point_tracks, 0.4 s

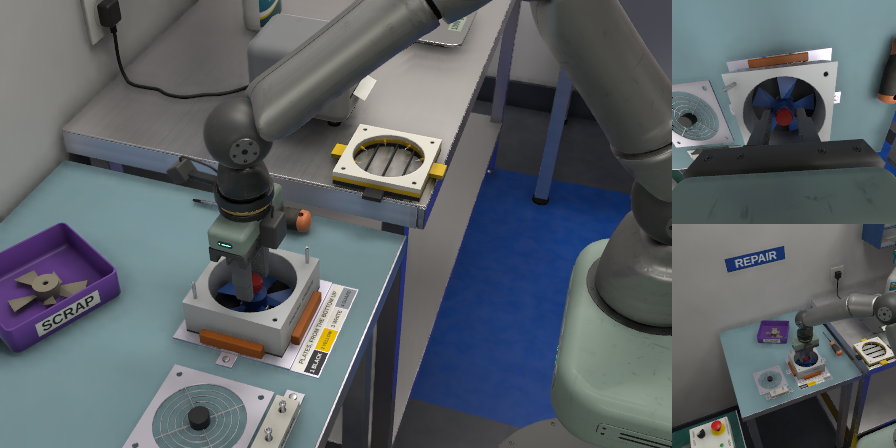R -106 70 1041, 0 76 65, 35 -61 71, 35. Base. Camera 1586, 0 -76 -65
0: (244.5, 205.3, 0.963)
1: (241.8, 292.9, 1.021)
2: (260.3, 264.4, 1.060)
base: (0.000, 0.000, 0.000)

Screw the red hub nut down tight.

0: (245.1, 205.2, 0.963)
1: (260.9, 291.9, 1.023)
2: (242.1, 265.4, 1.059)
